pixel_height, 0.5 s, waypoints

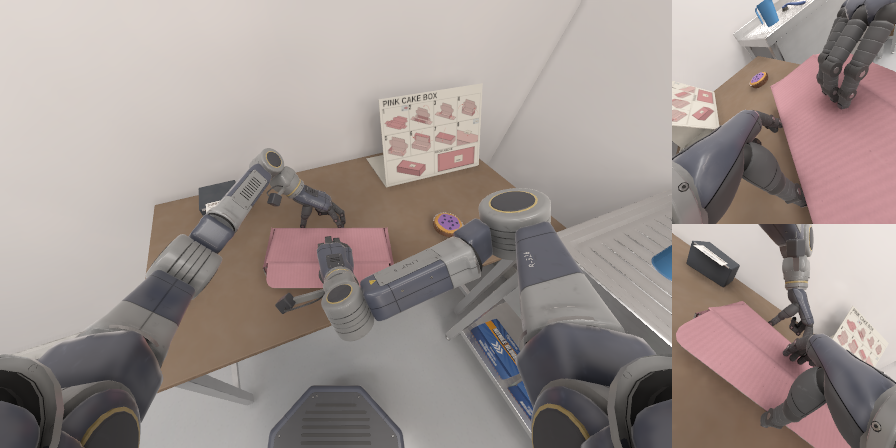R -22 544 310, -5 95 31, -15 -31 94, 90, tips 15 -9 123, 21 97 125, 4 96 125, -13 98 122, -28 98 106. L -42 572 463, 9 98 -17, -100 9 -3, 96, tips 15 12 123, 22 -106 124, 6 -106 125, -10 -40 67, -22 -39 60. Base. Head 0 50. Camera 631, 0 77 64, 100 0 0

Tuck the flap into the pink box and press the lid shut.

R327259093510500502487t499512502i500499500m500501500r500500500l500500500 L321227058500501500500t501500500i502500500m500500500r500500500l501500499 B500499500 E501500
